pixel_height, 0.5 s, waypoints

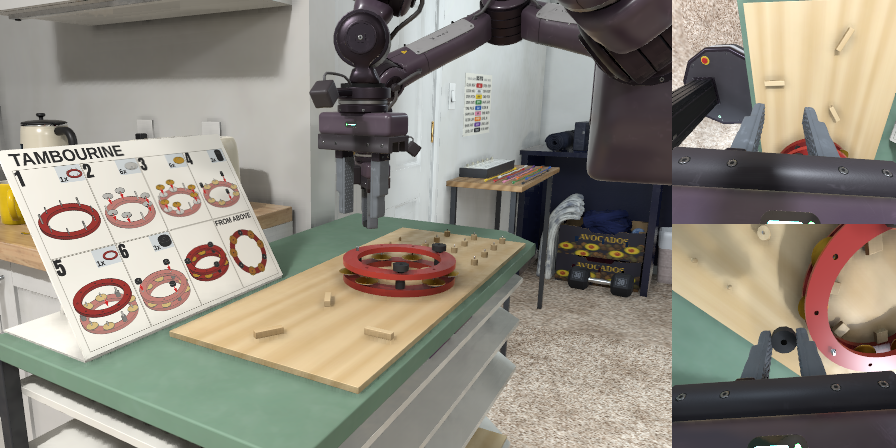R 68 242 1120, 0 100 0, 23 0 -97, 25. L 34 139 735, 0 100 0, -78 0 62, 40. Base. Camera 334, 0 22 98, 100 0 0

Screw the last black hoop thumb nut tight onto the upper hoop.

R359227090500390500492 L360205195 B500500500
